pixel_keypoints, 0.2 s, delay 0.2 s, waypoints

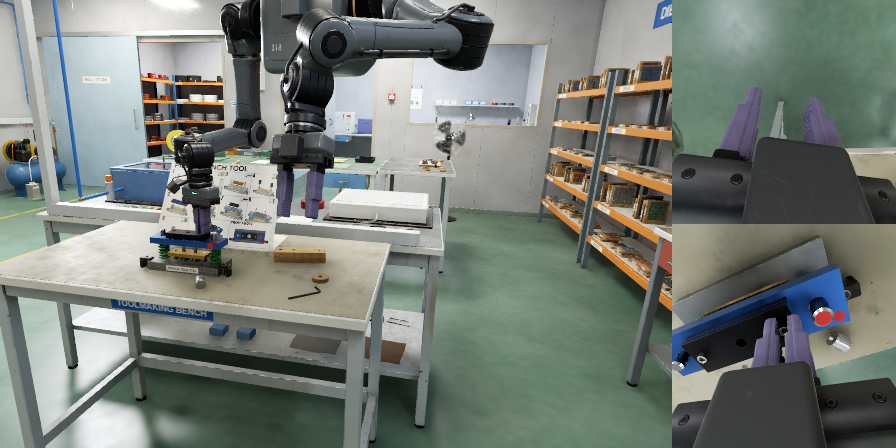R -380 14 1215, -3 97 26, 91 13 -39, 9. L -63 -22 697, -8 100 -5, -91 -6 42, 42. Base. Camera 463, 2 -96 -26

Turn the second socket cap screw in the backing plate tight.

R365444500367505503367507497 L467370500 B500500500
